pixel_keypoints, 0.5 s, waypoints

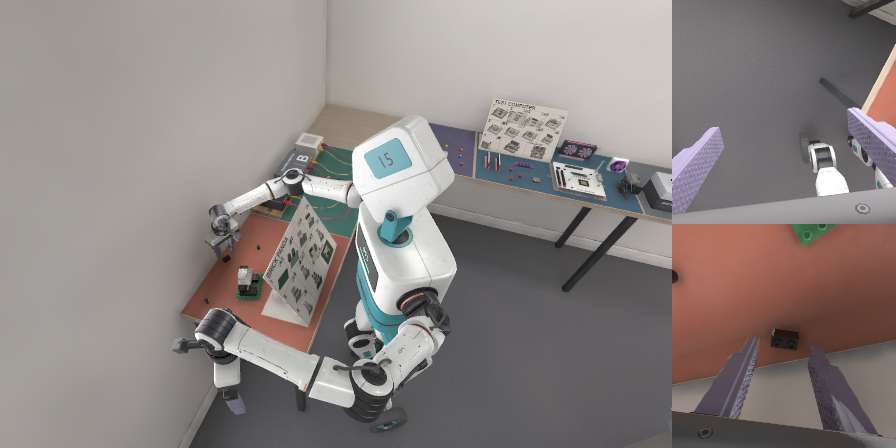R -467 120 1472, -17 59 79, -65 54 -54, 51. L -235 376 846, -4 69 73, -21 -71 67, 128. Base. Camera 2029, 4 -69 -73

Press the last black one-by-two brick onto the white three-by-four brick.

R389526520394545512388552527 L394699500 B500500500
